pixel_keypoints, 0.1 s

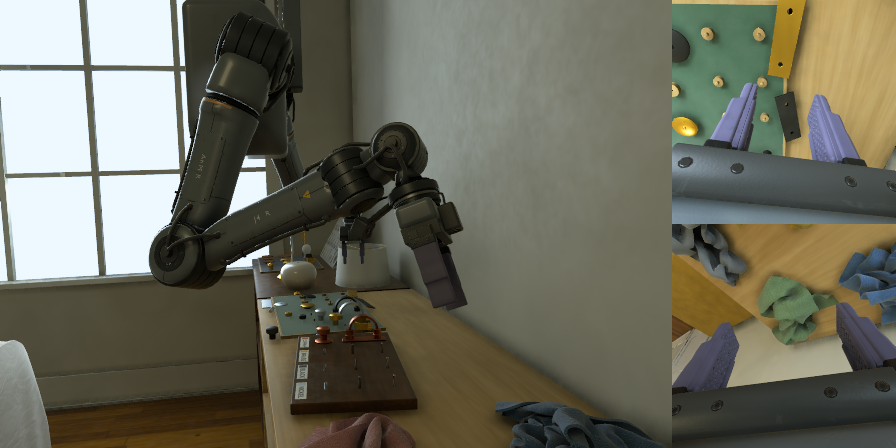R 143 93 661, 27 92 -28, 35 18 92, 94. L 62 130 1864, 3 100 9, 100 -3 0, 50. Base. Camera 448, -3 -100 -9

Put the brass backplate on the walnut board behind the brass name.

R582479500604604500617611500 L516505500
